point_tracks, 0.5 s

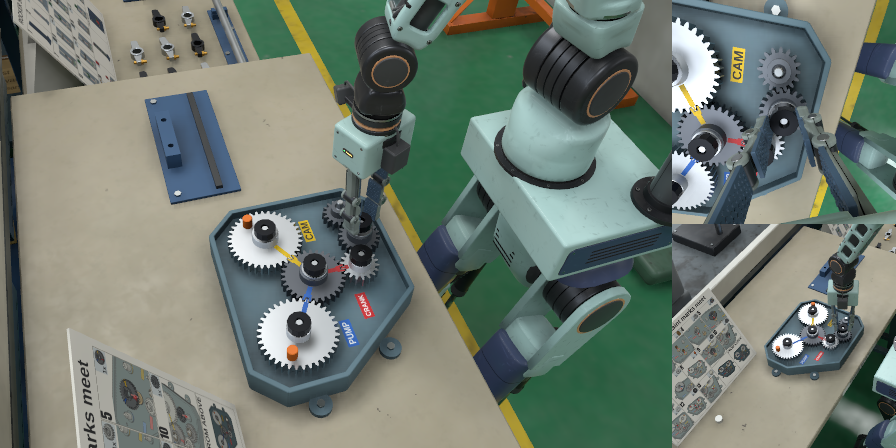R 39 -16 980, -7 65 76, 71 -50 49, 31. Base. Camera 828, 7 -65 -75
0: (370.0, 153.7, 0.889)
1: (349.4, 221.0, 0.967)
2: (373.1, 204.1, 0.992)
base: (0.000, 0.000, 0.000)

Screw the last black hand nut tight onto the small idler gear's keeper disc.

0: (370.1, 153.6, 0.889)
1: (352.5, 218.8, 0.970)
2: (370.2, 206.2, 0.989)
